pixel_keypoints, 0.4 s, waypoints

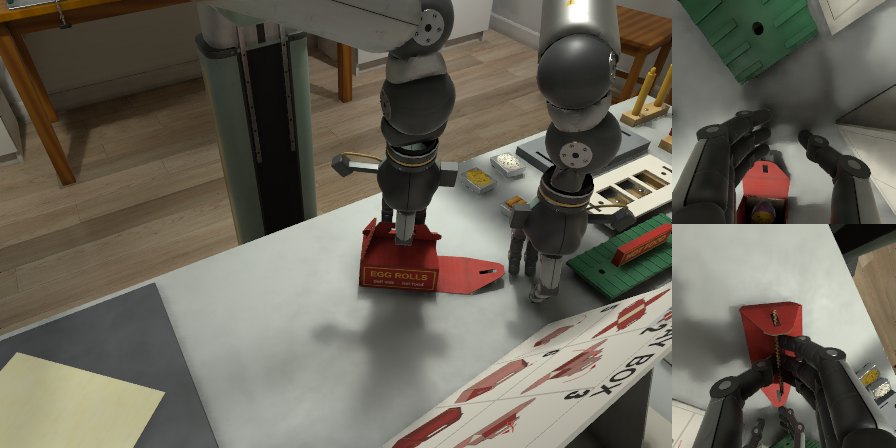R 95 4 725, 4 58 81, 11 -81 58, 0, tips 0 -10 142, 23 2 145, 0 -2 144, -23 1 146. L 281 79 728, 3 74 67, -12 67 -74, 30, tips 0 25 145, 23 -23 147, 0 -23 147, -23 -24 147. Base. Camera 577, -2 -74 -67

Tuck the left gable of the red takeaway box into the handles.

R572419501565512500566495501t500523486i500485492m500490495r500484491 L714493509696605510691569505t500499500i500500500m500500500r500500500 B500500500
